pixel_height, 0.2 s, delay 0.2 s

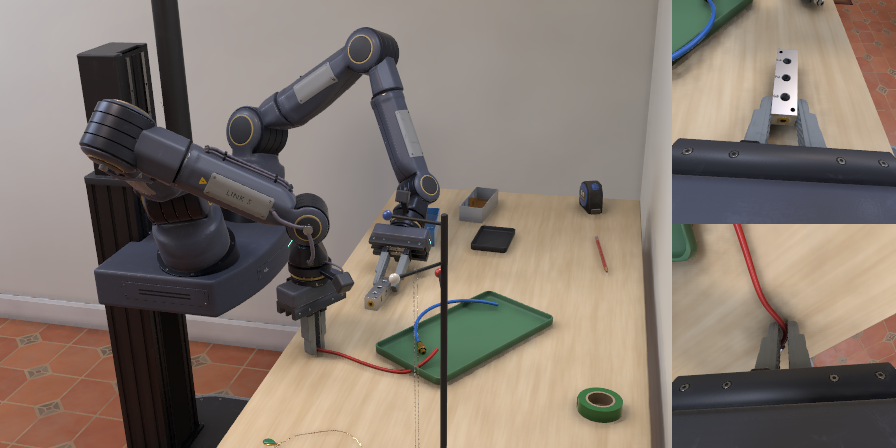R -67 720 1262, 0 100 -1, -73 -1 -68, 8. L 65 717 1479, -34 53 -78, -92 0 40, 25. Camera 734, -2 37 93, 100 4 0

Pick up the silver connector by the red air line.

R314343015500500500492 L386282017500500500515
